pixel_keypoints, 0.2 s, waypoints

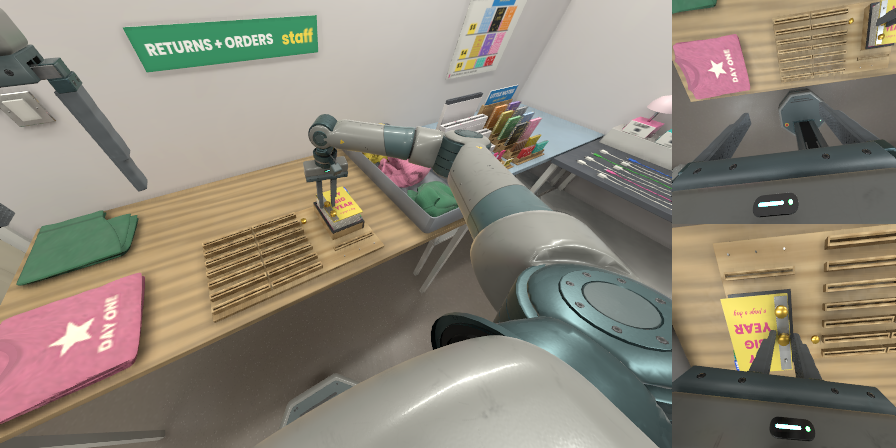R -31 -74 789, 0 66 75, -97 18 -16, 30. L -325 -36 276, 0 66 75, 89 -35 31, 128. Base. Camera 1463, 0 -66 -75

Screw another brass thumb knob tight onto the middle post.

R489426500495462510485473489 L125291500 B500500500
